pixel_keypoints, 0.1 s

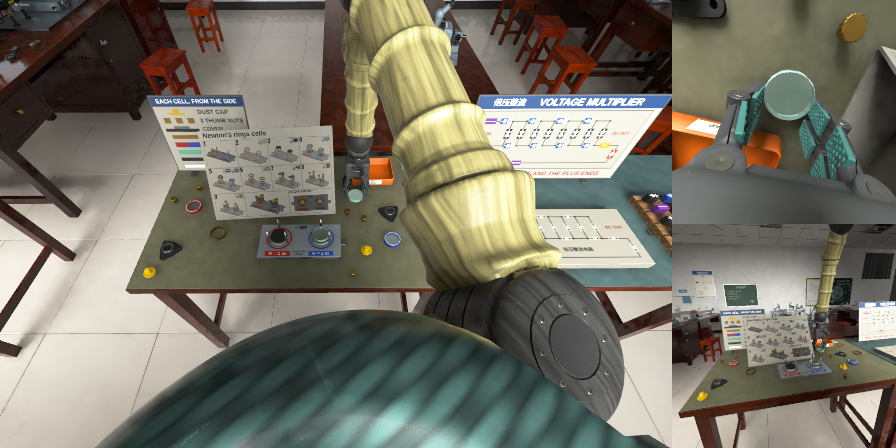R 72 -127 1109, 0 59 80, -100 0 0, 54. Base. Head -38 54. Camera 833, 0 -59 -81

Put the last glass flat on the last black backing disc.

R524407462530445465512445465 B500500500
